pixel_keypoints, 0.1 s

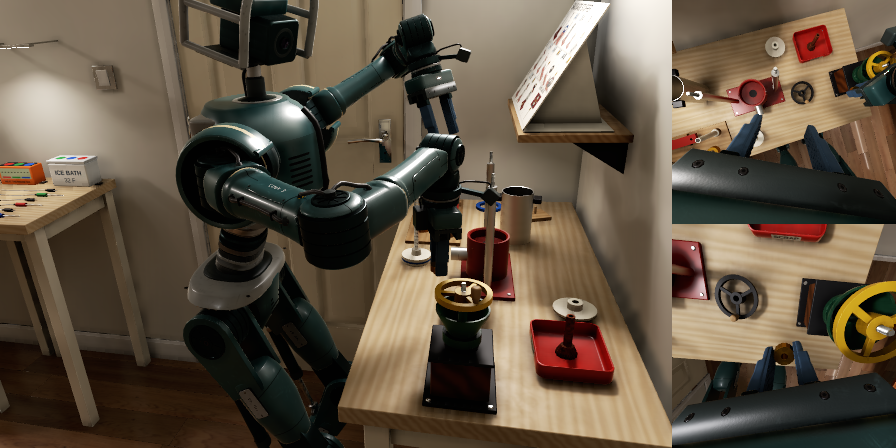R 186 74 969, 6 92 39, 7 39 -92, 25. L 225 -193 1120, 30 94 14, -68 32 -66, 60. Base. Camera 633, -6 -92 -38

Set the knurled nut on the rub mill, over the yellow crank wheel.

R612450443609545435612553457 L590277500 B500500500
